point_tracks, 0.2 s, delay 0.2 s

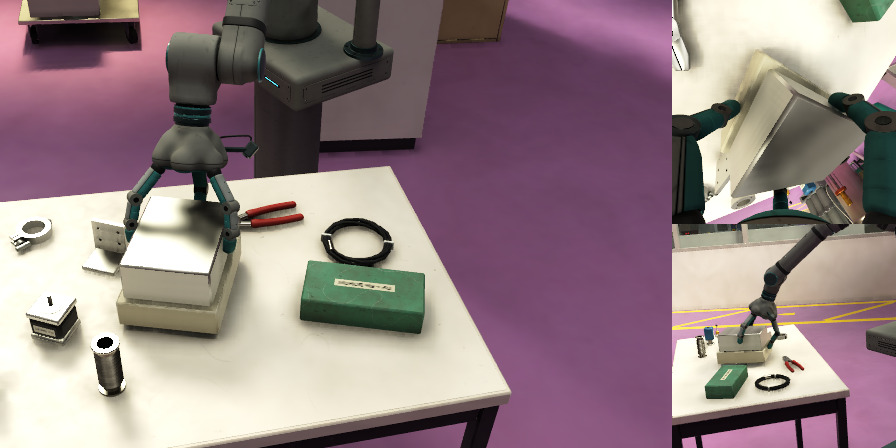R -246 15 1300, -8 97 22, -6 21 -97, 143, tips 0 -77 180, 74 34 180, -78 36 180. Camera 935, 7 -78 -62
0: (189.4, 160.1, 1.273)
1: (197.8, 221.4, 1.379)
2: (173.4, 243.7, 1.220)
3: (0.000, -0.077, 0.180)
4: (0.074, 0.034, 0.180)
5: (-0.078, 0.036, 0.180)

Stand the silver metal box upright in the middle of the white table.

0: (190.6, 164.9, 1.283)
1: (196.5, 227.9, 1.379)
2: (175.0, 246.1, 1.233)
3: (0.000, -0.053, 0.179)
4: (0.032, 0.020, 0.176)
5: (-0.035, 0.022, 0.178)
